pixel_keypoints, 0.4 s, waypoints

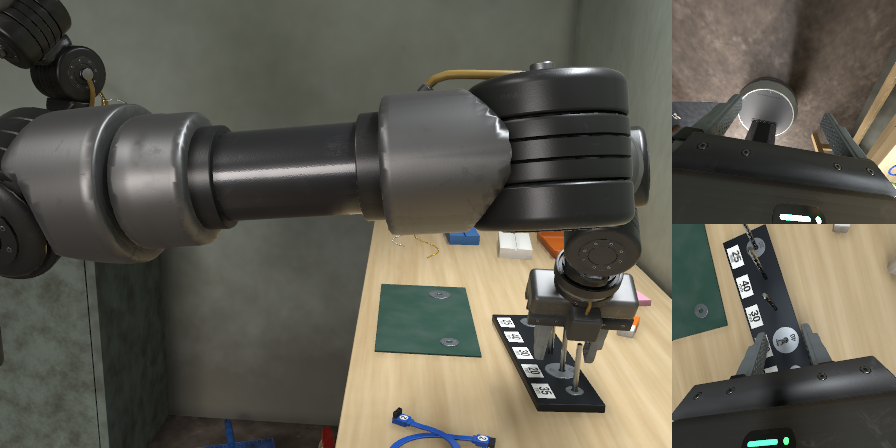R 278 152 842, 6 71 70, 99 5 -13, 47. L -356 2 965, -1 97 26, 97 7 -21, 110. Camera 399, 1 -97 -26

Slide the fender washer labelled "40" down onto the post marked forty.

R743608504697698503752704503 L239373500
